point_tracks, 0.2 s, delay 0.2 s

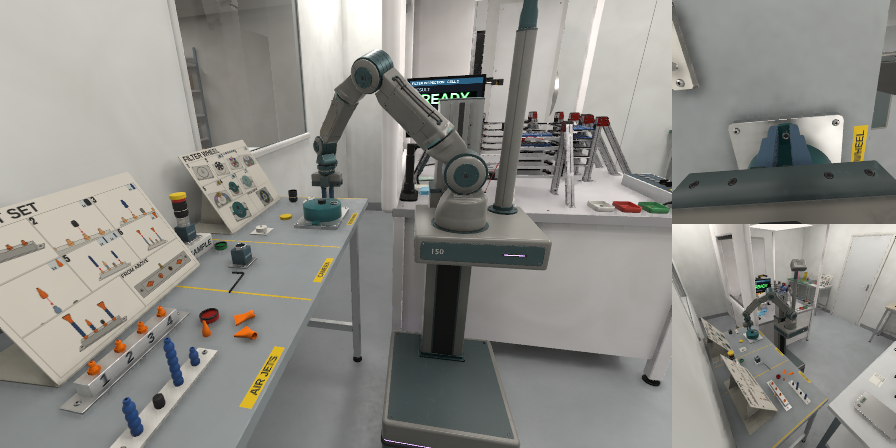R -29 -81 1312, 5 93 35, 97 4 -24, 14. Base. Camera 420, -5 -93 -35
0: (325.7, 172.0, 1.270)
1: (323.2, 202.2, 1.316)
2: (331.7, 202.5, 1.308)
base: (0.000, 0.000, 0.000)

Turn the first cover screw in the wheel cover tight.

0: (327.9, 171.7, 1.272)
1: (325.3, 201.8, 1.318)
2: (333.4, 202.1, 1.310)
base: (0.000, 0.000, 0.002)
